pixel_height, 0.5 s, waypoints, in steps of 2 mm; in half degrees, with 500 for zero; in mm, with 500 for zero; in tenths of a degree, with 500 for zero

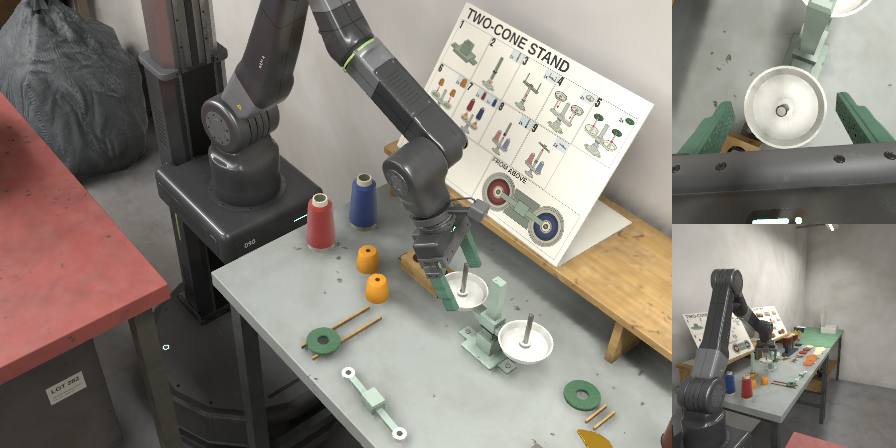R 204 980 960, 40 90 -19, -45 1 -89, 100. Base. Camera 1888, 0 66 75, 100 1 0

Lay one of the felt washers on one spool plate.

R477239505483445511500 B500500500
